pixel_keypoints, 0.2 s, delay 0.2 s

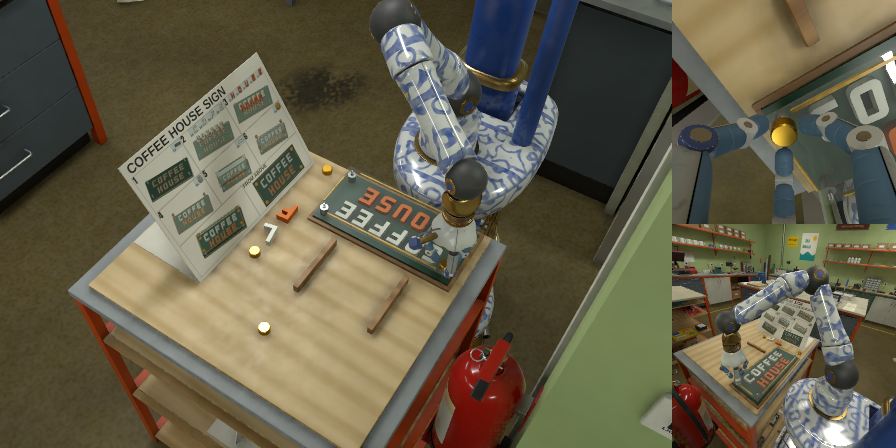R 228 78 1392, -1 62 78, 6 -78 62, 31, tips 0 -24 146, 20 12 146, -20 12 147. Base. Camera 1209, 1 -62 -79

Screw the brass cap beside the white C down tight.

R617501500609568502608542499t500505500i497498500m504497500 B500500500
